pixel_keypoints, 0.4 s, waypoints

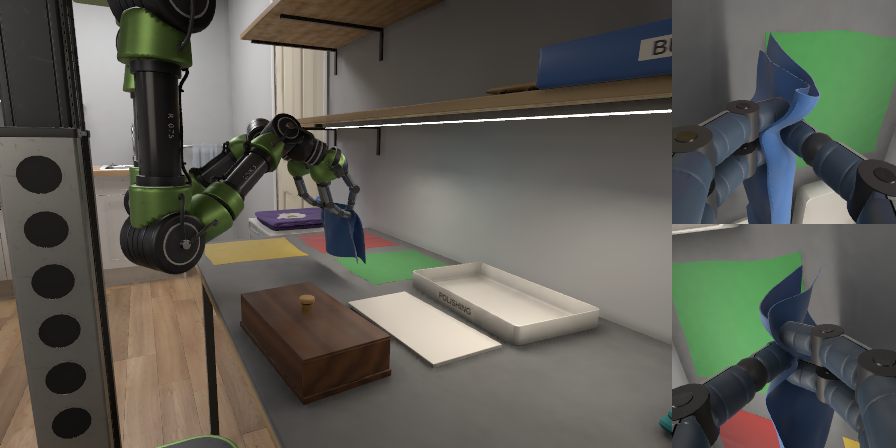R 26 -32 990, 38 86 34, -84 48 -26, 0, tips 0 -4 145, 12 6 147, -12 7 145. L -44 -64 1146, 38 86 34, 84 -48 26, 0, tips 0 5 146, 12 -5 147, -12 -6 147. Base. Camera 1147, 1 -98 -20

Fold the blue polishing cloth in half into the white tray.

R496409507520472507514478508t500523486i500480490m500485493 L471404506493458508487463508t500474484i500520489m500521489 B500500500
